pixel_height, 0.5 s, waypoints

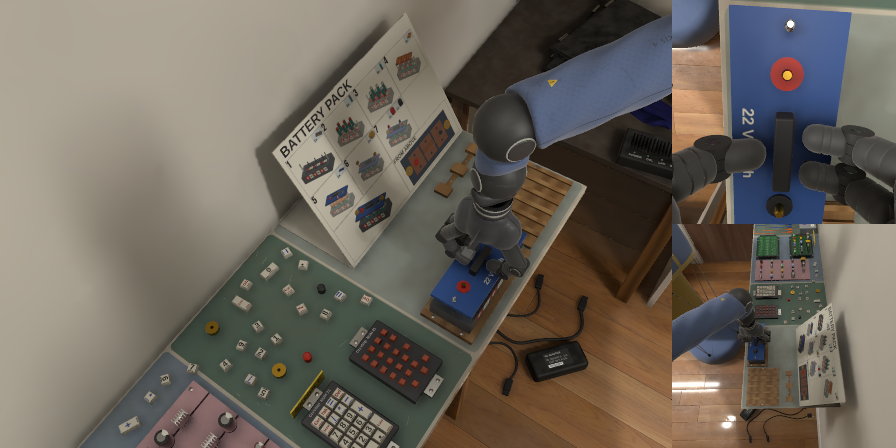R 166 1004 562, 0 100 1, -80 -1 60, 25, tips 0 -25 159, 15 23 160, -15 23 160. Base. Camera 1092, -8 83 55, 100 9 0

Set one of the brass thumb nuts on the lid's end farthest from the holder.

R480255107500500500505t500498500i500502500m500503500 B500500500
